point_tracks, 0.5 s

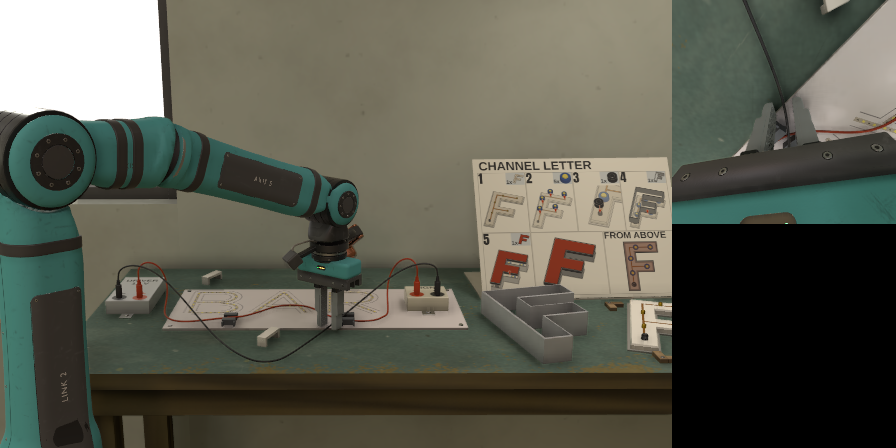R -12 176 1442, 0 97 24, -81 -14 57, 22. Camera 533, 0 -97 -24
0: (328.2, 256.4, 1.413)
1: (337.7, 322.0, 1.430)
2: (319.3, 317.2, 1.454)

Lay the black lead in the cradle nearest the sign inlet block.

0: (328.1, 257.1, 1.413)
1: (333.7, 321.6, 1.435)
2: (322.9, 318.8, 1.449)
